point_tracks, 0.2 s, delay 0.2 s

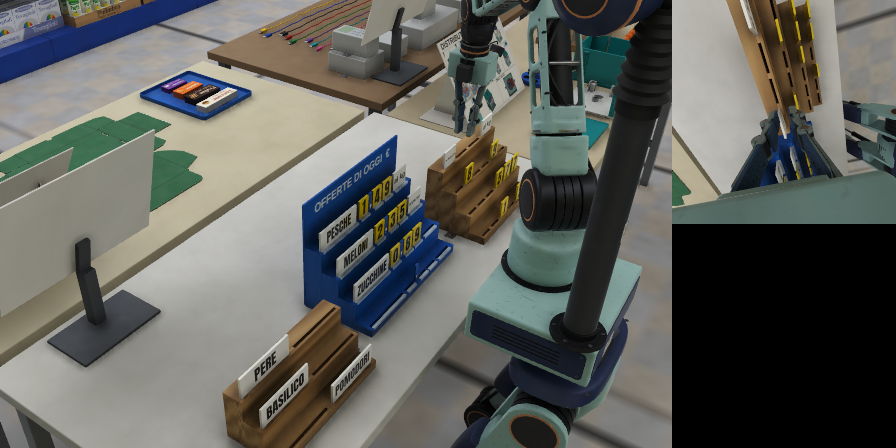R 305 -233 1731, -1 82 57, 82 33 -46, 19. Base. Camera 1049, 1 -82 -57
0: (470.0, 77.1, 1.662)
1: (456.8, 122.4, 1.740)
2: (471.7, 126.8, 1.722)
base: (0.000, 0.000, 0.000)

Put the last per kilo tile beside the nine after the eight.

0: (485.8, 63.6, 1.737)
1: (472.4, 107.4, 1.815)
2: (486.8, 111.6, 1.797)
